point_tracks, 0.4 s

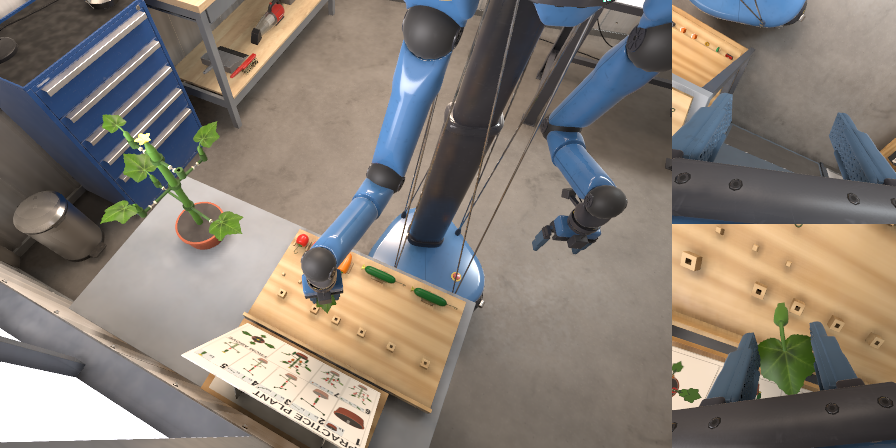R -29 192 999, 4 47 88, 99 -14 4, 49. L 604 61 1025, 2 49 87, 99 9 -7, 94. Base. Camera 1158, -2 -49 -87
0: (321.1, 279.7, 0.893)
1: (311.4, 296.7, 0.997)
2: (336.9, 292.9, 1.000)
10: (578.9, 223.8, 0.921)
11: (576.5, 247.1, 1.021)
12: (533.5, 243.3, 1.029)
base: (0.000, 0.000, 0.000)

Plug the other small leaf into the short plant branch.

0: (321.2, 280.1, 0.893)
1: (313.4, 296.7, 0.997)
2: (335.2, 293.4, 1.000)
10: (578.8, 223.8, 0.921)
11: (576.4, 247.2, 1.021)
12: (533.5, 243.4, 1.029)
base: (-0.011, -0.008, -0.072)
